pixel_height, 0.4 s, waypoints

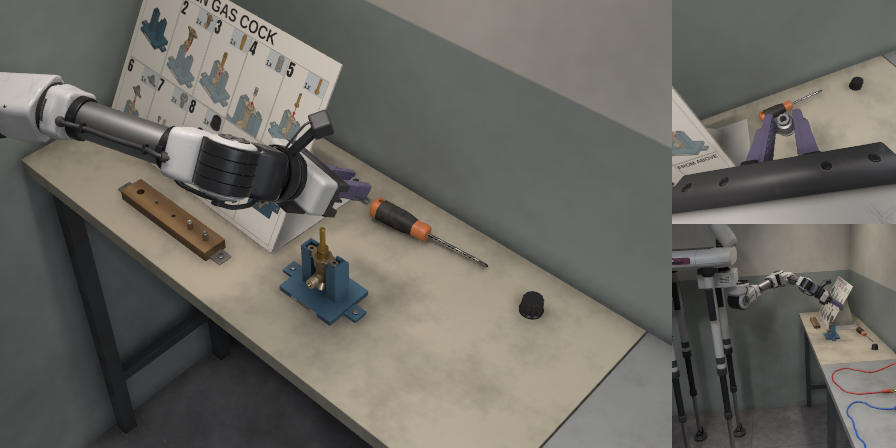R 17 841 953, 66 56 51, 61 0 -79, 23. Base. Camera 1025, 0 69 72, 100 1 0

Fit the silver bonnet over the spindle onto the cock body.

R316189167500492499493
